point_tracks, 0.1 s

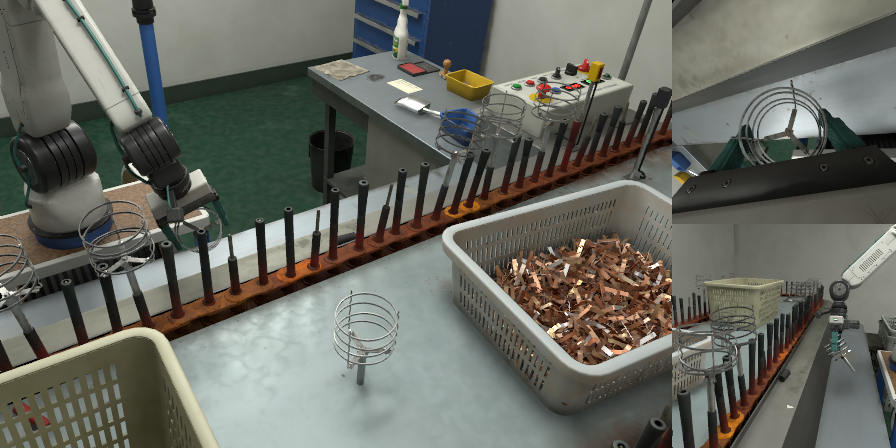R -267 14 1133, 21 65 73, -87 47 -17, 91. Camera 869, 3 -81 -59
0: (174.5, 187.8, 1.045)
1: (225.0, 216.8, 1.142)
2: (173.9, 243.5, 1.123)

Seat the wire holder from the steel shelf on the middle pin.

0: (187.2, 166.4, 1.023)
1: (235.7, 200.4, 1.117)
2: (189.6, 227.3, 1.093)
